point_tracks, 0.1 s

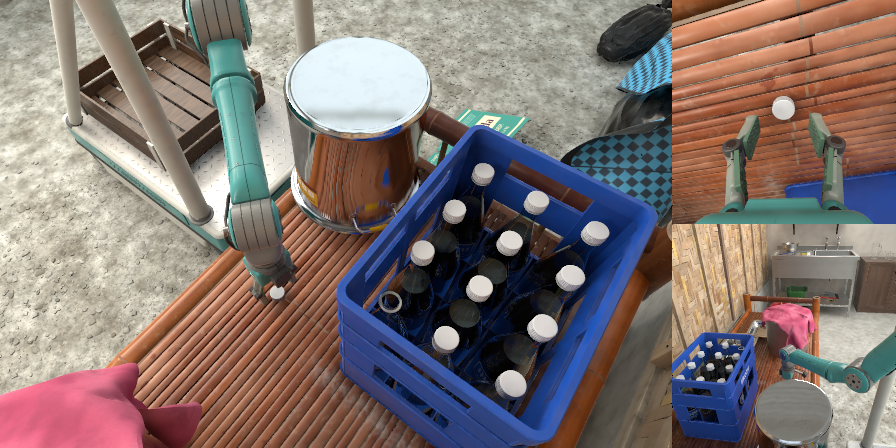R -119 125 892, 2 53 85, 75 -57 33, 58. Camera 867, -2 -53 -85
0: (266.1, 257.9, 0.790)
1: (259.6, 297.9, 0.879)
2: (290.7, 273.7, 0.905)

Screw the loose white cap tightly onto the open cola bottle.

0: (267.6, 262.8, 0.808)
1: (263.0, 300.1, 0.898)
2: (289.5, 279.6, 0.921)
